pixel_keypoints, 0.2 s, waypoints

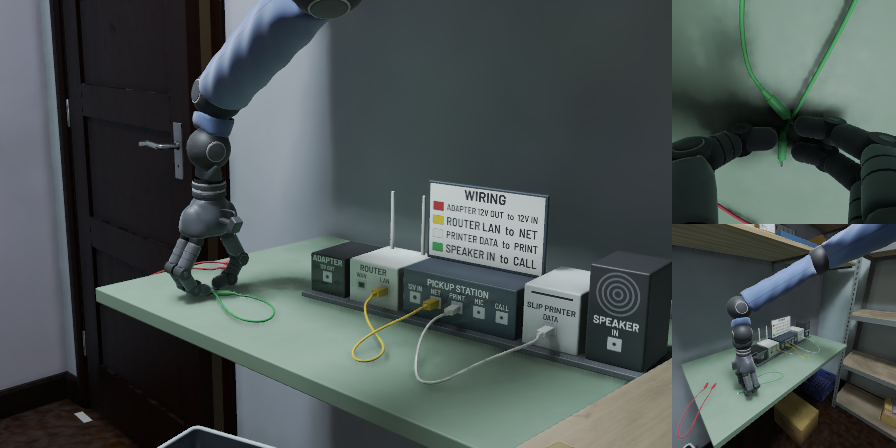R -231 122 1579, -3 96 26, -74 15 -65, 15, tips 0 -18 156, 15 20 158, -15 19 158. Base. Camera 474, 0 -98 -22

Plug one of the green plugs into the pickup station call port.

R373505500383595501364602499t500498503i500499502m500500502 B500500500
